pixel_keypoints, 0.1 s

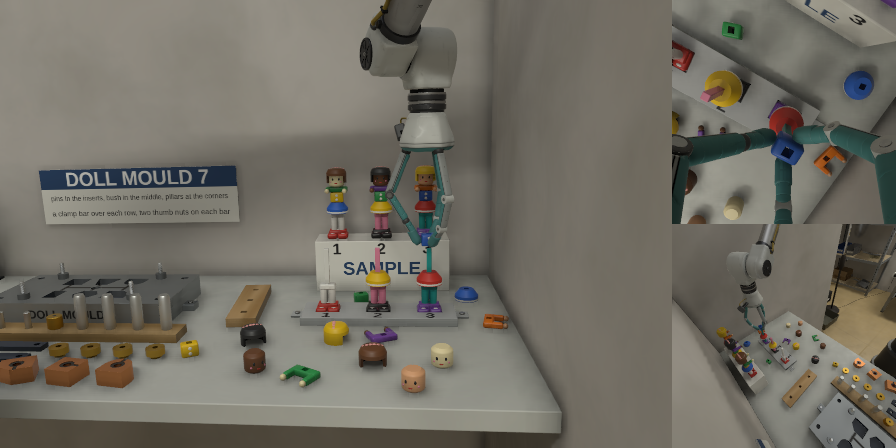R 149 23 915, 3 98 20, 99 -1 -11, 18, tips 0 -14 199, 14 7 199, -14 7 199. Base. Camera 344, -3 -98 -20

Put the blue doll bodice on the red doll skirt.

R589421503583530502597529504t500502499i496498499m504498499 B500500500
